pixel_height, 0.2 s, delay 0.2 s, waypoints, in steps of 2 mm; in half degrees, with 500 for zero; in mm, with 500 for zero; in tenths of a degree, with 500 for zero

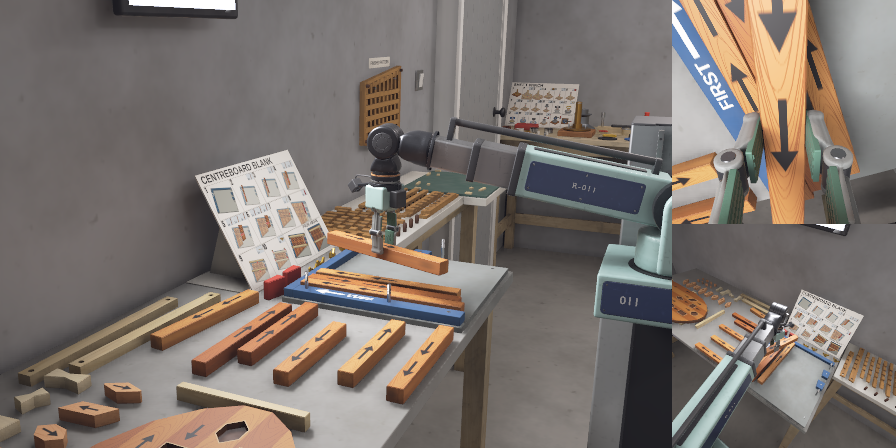R 105 448 1516, 0 100 -1, 71 1 71, 29. Base. Camera 1440, 0 26 97, 100 0 0

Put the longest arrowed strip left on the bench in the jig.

R391264461501471500489 B500500500
